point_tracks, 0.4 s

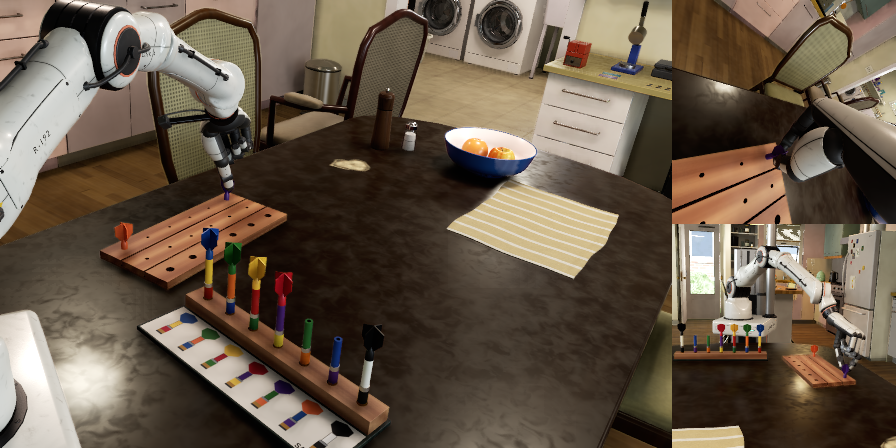R -242 -98 1463, 15 85 50, -28 -45 85, 0, tips 21 55 176, 23 79 177, 9 61 101, -14 57 91, -30 56 81. Camera 659, 11 -89 -45
0: (213.4, 129.2, 1.403)
1: (226.8, 180.8, 1.455)
2: (225.6, 177.2, 1.472)
3: (0.021, 0.055, 0.176)
4: (0.023, 0.079, 0.177)
5: (0.009, 0.061, 0.101)
6: (-0.014, 0.057, 0.091)
7: (-0.030, 0.056, 0.081)

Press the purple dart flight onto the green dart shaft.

0: (213.5, 128.6, 1.402)
1: (227.0, 180.3, 1.454)
2: (225.8, 176.7, 1.471)
3: (0.025, 0.085, 0.163)
4: (0.029, 0.050, 0.164)
5: (0.009, 0.061, 0.095)
6: (-0.014, 0.058, 0.084)
7: (-0.029, 0.058, 0.076)
